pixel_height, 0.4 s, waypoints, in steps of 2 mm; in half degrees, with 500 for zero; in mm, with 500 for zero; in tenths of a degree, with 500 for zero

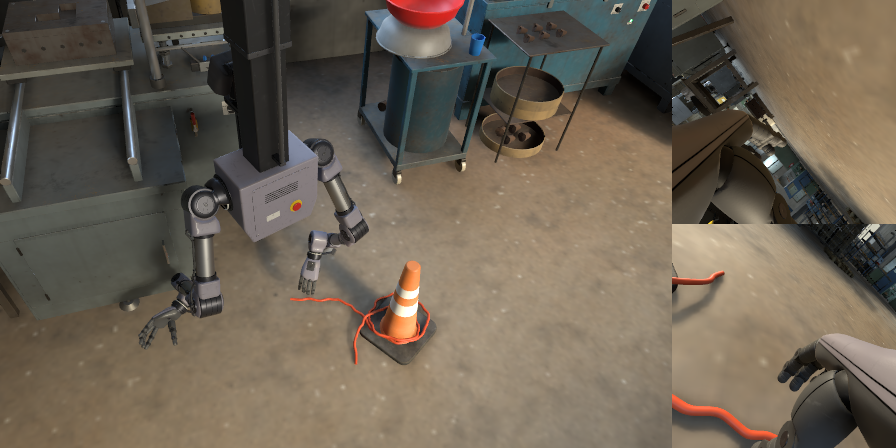R -29 1890 1411, -7 100 1, -18 0 -98, 66, tips 19 6 124, 24 87 125, 5 87 125, -14 87 121, -36 87 109. L -588 1746 1014, 4 15 -99, 98 -19 1, 96, tips 15 12 123, 26 -105 124, 5 -106 125, -16 -106 122, -40 -102 103. Base. Camera 2003, 3 72 69, 100 -4 0

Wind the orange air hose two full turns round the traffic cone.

R314285054500500500491t496506500i500495500m500495500r500495500l501496500 L159343128501500500500
